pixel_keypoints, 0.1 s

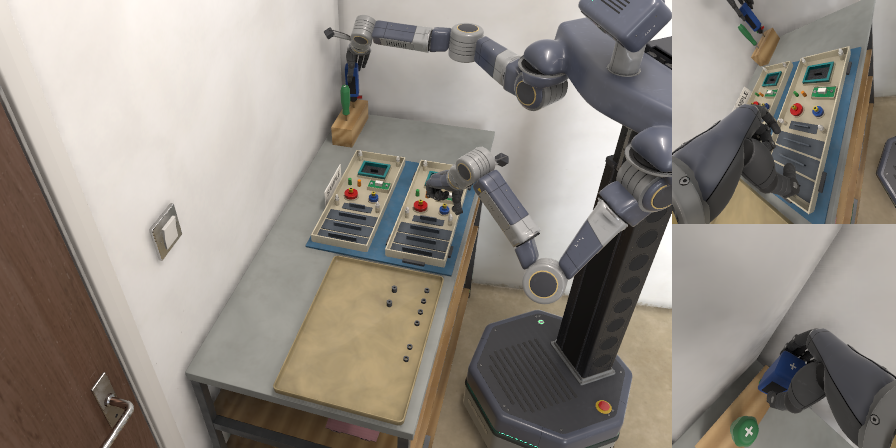R 47 -498 2107, -13 73 67, 5 -67 74, 56, tips 15 11 124, 21 82 126, 4 82 125, -13 83 122, -27 85 109. L 291 -50 1672, 5 75 66, 44 58 -69, 32, tips 16 -14 108, 16 -79 109, 7 -43 74, -10 -40 66, -22 -39 60. Base. Camera 1228, -5 -75 -66

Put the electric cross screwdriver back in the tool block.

R518218496513278495514259498t500500500i500501500m500500500r500500500l500500500 L612415500616479498603461502t500500500i500500500m500500500r500500500l500500500 B500500500
